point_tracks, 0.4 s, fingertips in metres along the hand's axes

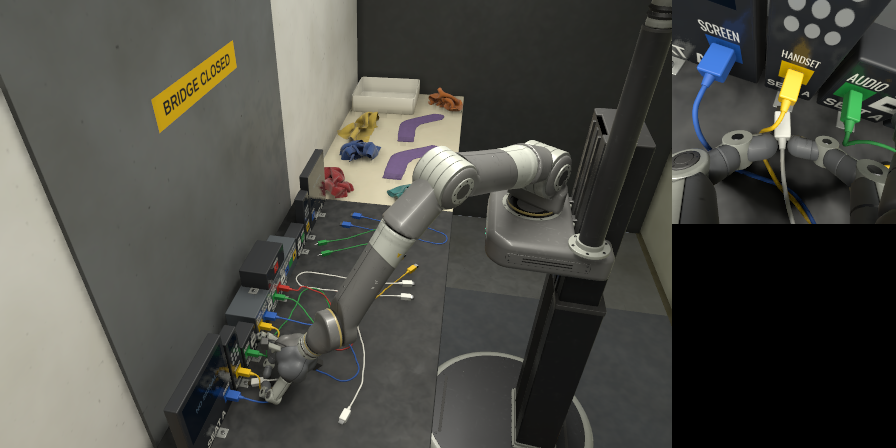R -175 384 1260, -63 57 53, 0 -68 74, 9, tips 0 -19 159, 30 114 166, 0 14 160, -30 116 164. Camera 1047, -3 -82 -58
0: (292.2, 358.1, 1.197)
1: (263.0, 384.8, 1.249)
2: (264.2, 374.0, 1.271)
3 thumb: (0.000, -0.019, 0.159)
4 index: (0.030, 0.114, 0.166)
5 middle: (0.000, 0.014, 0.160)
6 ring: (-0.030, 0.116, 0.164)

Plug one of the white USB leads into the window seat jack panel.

0: (294.8, 358.1, 1.195)
1: (265.5, 382.8, 1.251)
2: (266.4, 375.5, 1.266)
3 thumb: (0.000, -0.008, 0.153)
4 index: (0.030, 0.112, 0.167)
5 middle: (0.000, -0.003, 0.150)
6 ring: (-0.030, 0.117, 0.163)
